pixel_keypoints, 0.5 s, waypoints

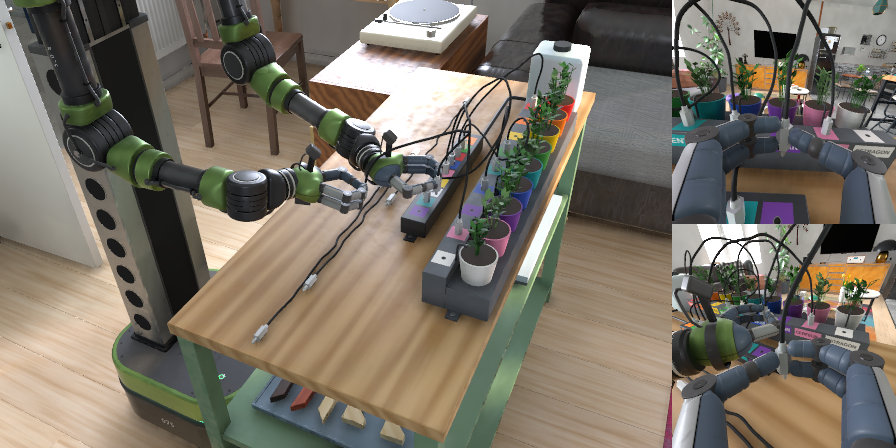R 57 -65 1211, 98 12 13, 4 57 -82, 7, tips 0 -13 130, 12 12 131, -12 12 131. L 206 -82 1250, 88 28 -38, -48 57 -67, 7, tips 0 12 130, 12 -12 131, -12 -12 130. Base. Camera 1627, -6 -79 -61

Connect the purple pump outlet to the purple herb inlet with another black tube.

R484448509545450503546458507t500506496i500493495m500495497 L580433483635458481639450478t500491494i500509495m500507497 B500501500
